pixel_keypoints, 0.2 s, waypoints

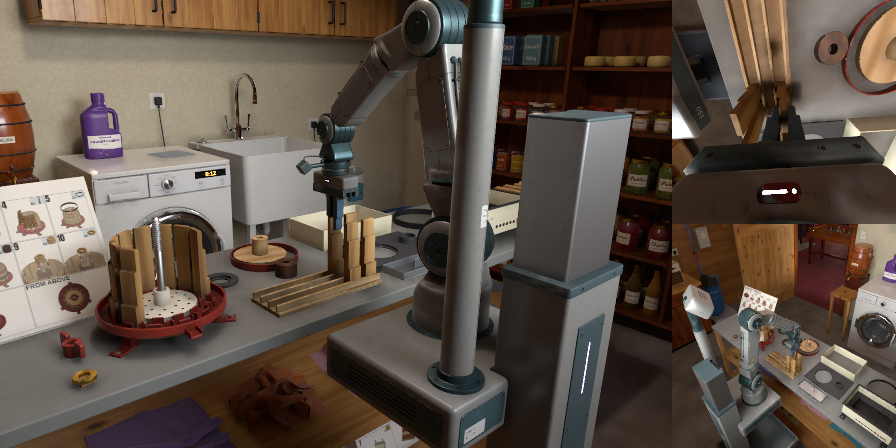R -3 -1 1286, -1 96 29, -65 -22 73, 9. Base. Camera 1265, 1 -96 -28

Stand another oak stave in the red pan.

R498422499501498502495495497
